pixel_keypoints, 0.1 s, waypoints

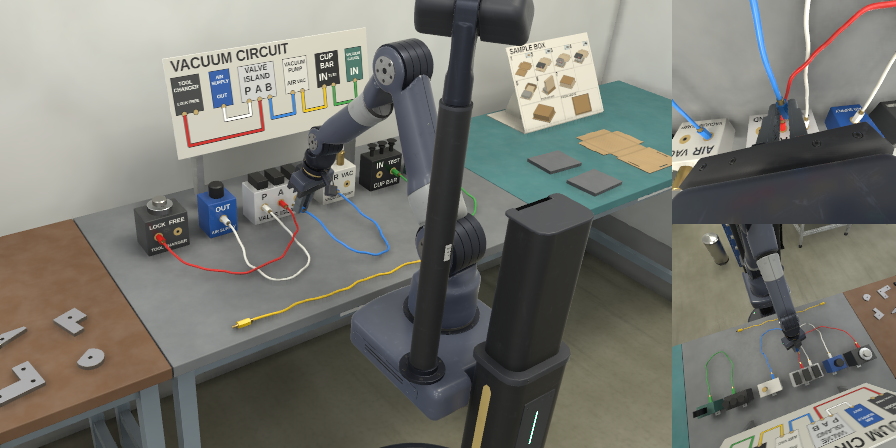R -89 -45 1842, -29 68 67, -67 35 -65, 14. Base. Camera 1867, 4 -86 -52

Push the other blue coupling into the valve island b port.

R477421529470468528464470534
